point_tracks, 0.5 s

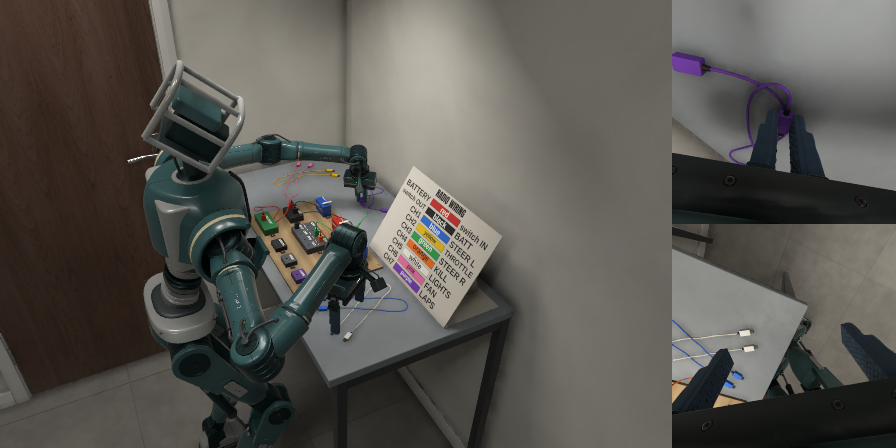R 28 204 1291, 0 82 57, -48 50 -72, 110. L 94 -95 2033, 9 64 76, -97 -13 23, 13. Base. Camera 1109, -1 -82 -57
0: (347.7, 271.2, 1.222)
1: (359.4, 294.4, 1.338)
2: (333.3, 328.9, 1.244)
10: (358.8, 173.7, 1.942)
11: (356.4, 196.5, 2.037)
12: (365.2, 197.6, 2.029)
base: (0.000, 0.000, 0.000)

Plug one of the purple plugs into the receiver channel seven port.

0: (347.8, 271.2, 1.223)
1: (359.5, 294.5, 1.338)
2: (333.4, 329.0, 1.244)
10: (358.6, 176.7, 1.949)
11: (354.7, 198.7, 2.046)
12: (366.4, 200.9, 2.034)
